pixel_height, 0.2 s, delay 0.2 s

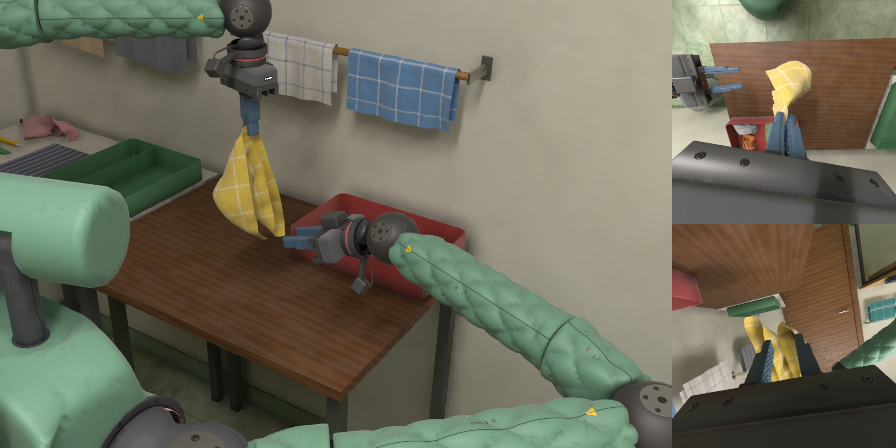R -60 696 1211, -79 30 53, -55 0 -83, 30. L -145 521 1303, 0 100 0, -67 0 74, 2. Camera 903, 1 48 88, 100 -2 0

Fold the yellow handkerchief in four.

R294237207503499498497 L250127382500500500501
